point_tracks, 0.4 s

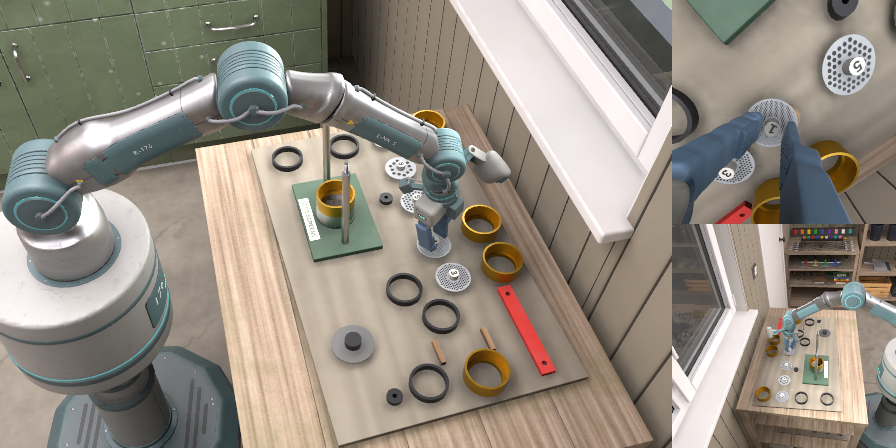R 214 17 1465, 9 56 82, 65 -66 38, 28. Base. Camera 1182, 0 -64 -77
0: (439.6, 197.2, 1.367)
1: (430.8, 239.0, 1.456)
2: (444.5, 223.7, 1.475)
base: (0.000, 0.000, 0.000)

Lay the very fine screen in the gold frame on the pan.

0: (438.9, 202.4, 1.377)
1: (433.0, 240.6, 1.470)
2: (441.2, 231.3, 1.481)
